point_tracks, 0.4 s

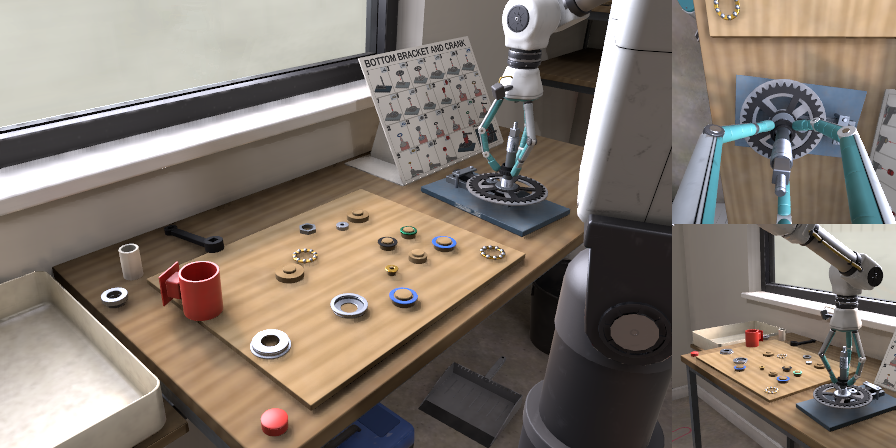R 351 -116 1183, 0 89 46, -26 -44 86, 32, tips 0 -23 199, 18 10 199, -20 11 199. Base. Camera 532, 0 -89 -46
0: (515.9, 108.2, 1.128)
1: (514.3, 170.5, 1.161)
2: (501.0, 161.4, 1.205)
3: (0.000, -0.023, 0.199)
4: (0.018, 0.010, 0.199)
5: (-0.020, 0.011, 0.199)
base: (0.000, 0.000, 0.000)

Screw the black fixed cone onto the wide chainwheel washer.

0: (515.6, 115.3, 1.134)
1: (509.4, 175.9, 1.173)
2: (504.5, 168.8, 1.206)
3: (0.000, -0.007, 0.194)
4: (0.000, -0.003, 0.192)
5: (-0.001, -0.001, 0.192)
